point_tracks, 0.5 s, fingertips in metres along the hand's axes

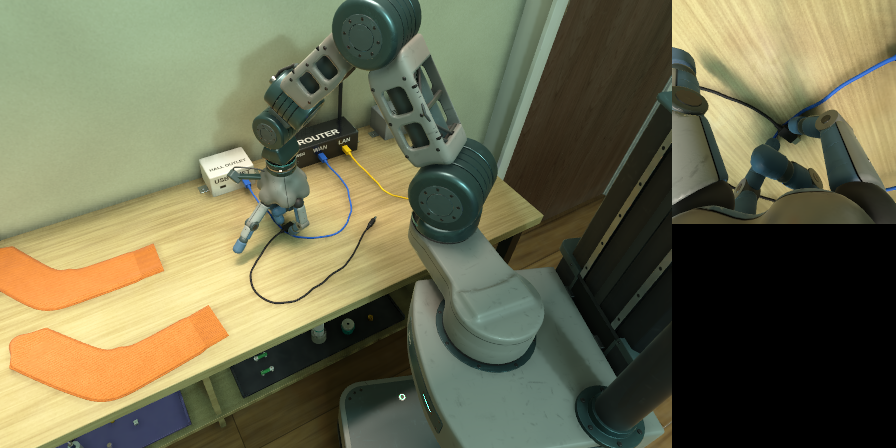R -110 -2 1065, -2 68 73, 72 -50 49, 84, tips 0 -126 135, 21 0 157, 0 -23 98, -21 0 157. Base. Camera 1551, 2 -69 -73
0: (281.8, 181.5, 0.978)
1: (266.7, 234.3, 1.040)
2: (302.8, 210.7, 1.091)
3 thumb: (0.000, -0.126, 0.135)
4 index: (0.021, 0.000, 0.157)
5 middle: (0.000, -0.023, 0.098)
6 ring: (-0.021, 0.000, 0.157)
base: (0.000, 0.000, 0.000)

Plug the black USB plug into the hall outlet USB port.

0: (277.1, 185.4, 0.975)
1: (262.7, 238.8, 1.035)
2: (297.6, 214.1, 1.088)
6 ring: (-0.020, 0.000, 0.158)
